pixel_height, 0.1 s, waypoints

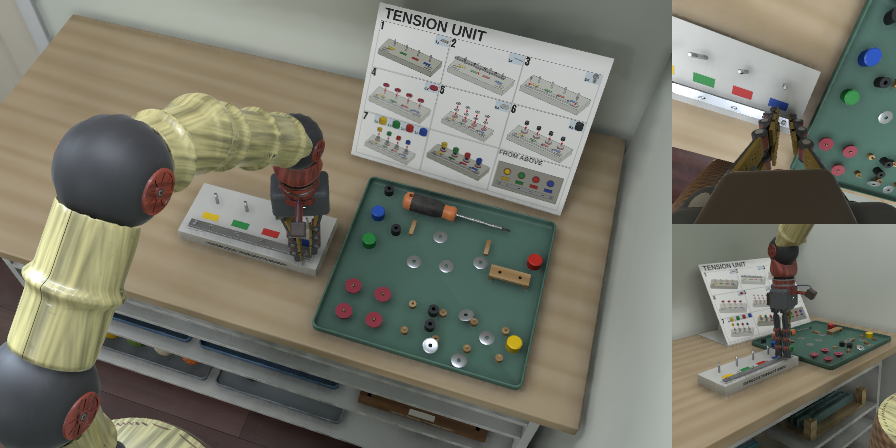R -82 1099 707, -1 100 0, 100 1 4, 15. Camera 1153, -2 83 56, 100 3 0

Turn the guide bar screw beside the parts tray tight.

R304244054500514500491
